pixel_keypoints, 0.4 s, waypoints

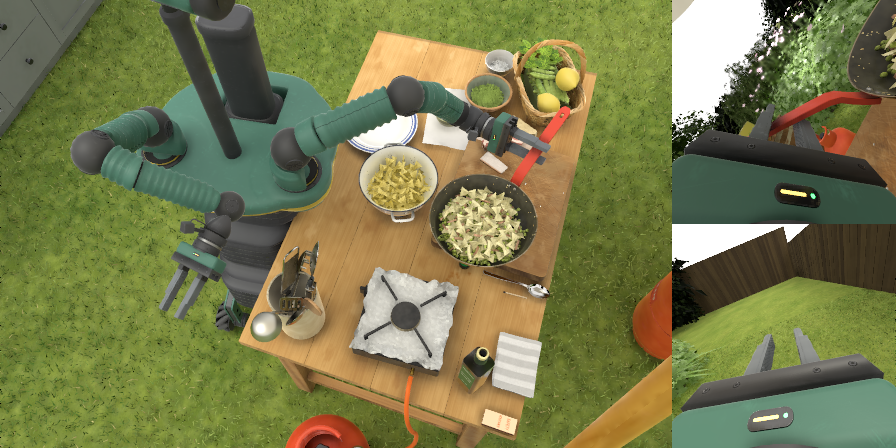R -361 189 1299, -45 88 -18, -85 -35 40, 35. L 546 -186 1550, 78 49 -40, -2 65 76, 33. Base. Camera 1572, -9 -47 -88

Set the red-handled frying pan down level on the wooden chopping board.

R363553500346632500327617500 L642338555684350562686341580 B500500500
